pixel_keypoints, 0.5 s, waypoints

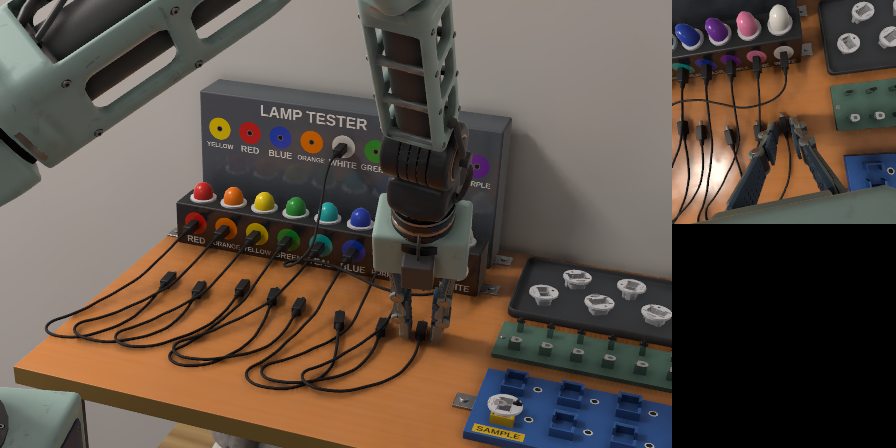R 96 110 1158, 5 64 76, 98 10 -15, 22. Camera 610, 2 -91 -42

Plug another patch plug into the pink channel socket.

R585549501575645499593648502
